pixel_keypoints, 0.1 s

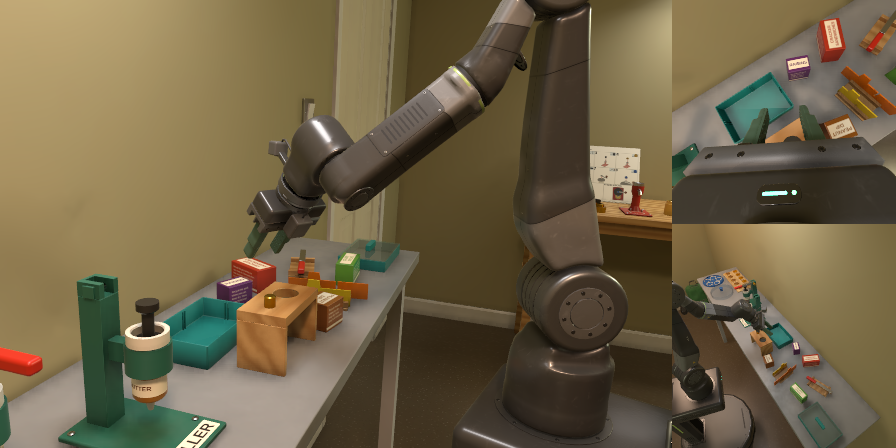R -120 39 893, -46 65 60, 72 -11 68, 44. Base. Camera 410, 4 -97 -23

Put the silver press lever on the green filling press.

R459462556420533564451526555
